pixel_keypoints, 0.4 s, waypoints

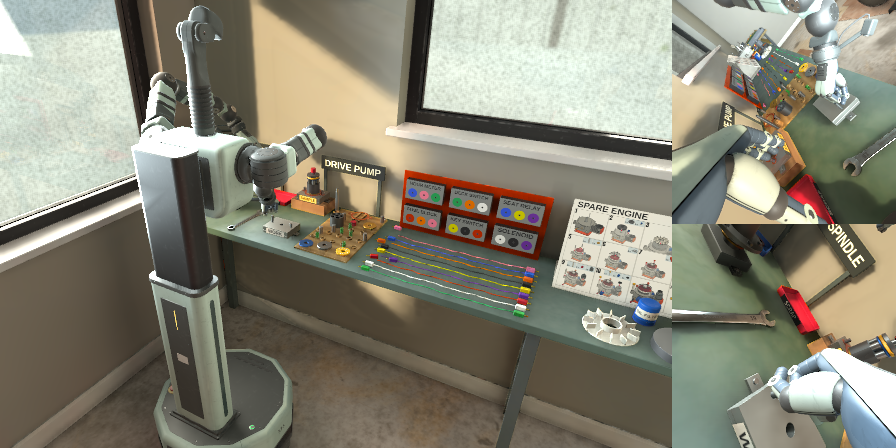R -266 -22 1797, -2 89 46, 14 -45 88, 0, tips 29 55 86, 17 35 53, 4 34 54, -9 31 49. L -363 -277 1890, -2 89 46, -92 -19 34, 81, tips 13 10 103, 18 -89 104, 3 -89 105, -11 -90 102. Base. Camera 1638, 2 -89 -46

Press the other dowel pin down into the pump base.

R432453502t499500500i500500500m500500500r500500500 L411359500 B500500500
